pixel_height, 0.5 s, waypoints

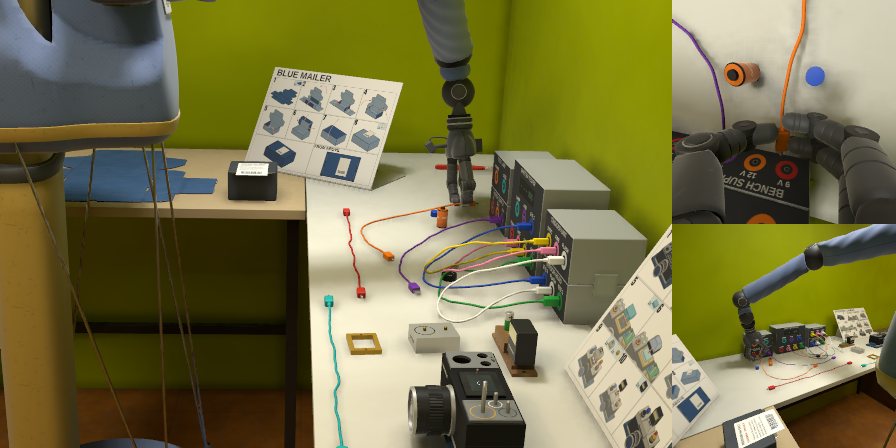R 319 602 2028, 9 98 -20, -5 20 98, 6, tips 0 -18 159, 15 7 160, -15 15 161. Base. Camera 640, 1 31 95, 100 -3 0

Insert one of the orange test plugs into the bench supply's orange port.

R473213028500500500494t500512493i500491495m500489495 B500500500
